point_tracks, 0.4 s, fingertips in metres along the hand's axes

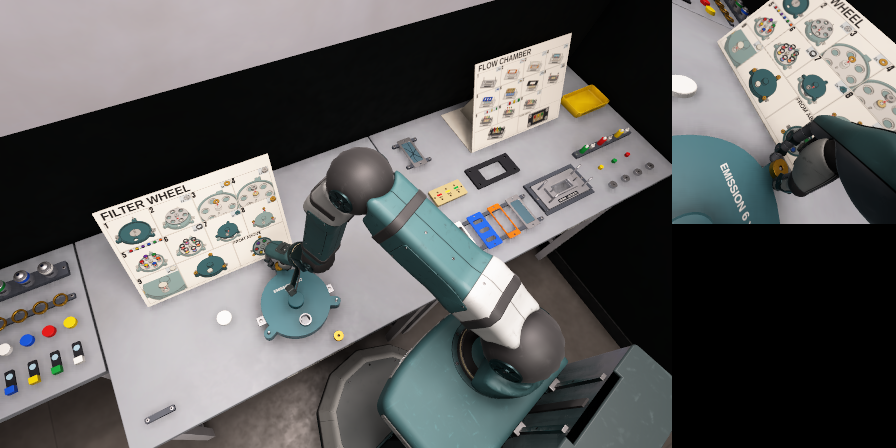R -156 115 1112, -9 48 87, -78 -58 24, 3, tips 6 33 125, 27 58 126, 7 44 70. Base. Camera 1943, 9 -47 -88
0: (276.6, 246.3, 1.007)
1: (281.4, 267.5, 1.109)
2: (275.2, 262.4, 1.115)
3 thumb: (0.006, 0.033, 0.125)
4 index: (0.027, 0.058, 0.126)
5 middle: (0.007, 0.044, 0.070)
base: (0.000, 0.000, 0.000)

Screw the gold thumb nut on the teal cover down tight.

0: (276.8, 245.8, 1.008)
1: (281.2, 266.6, 1.111)
2: (275.8, 262.2, 1.115)
3 thumb: (0.020, 0.047, 0.119)
4 index: (0.020, 0.046, 0.120)
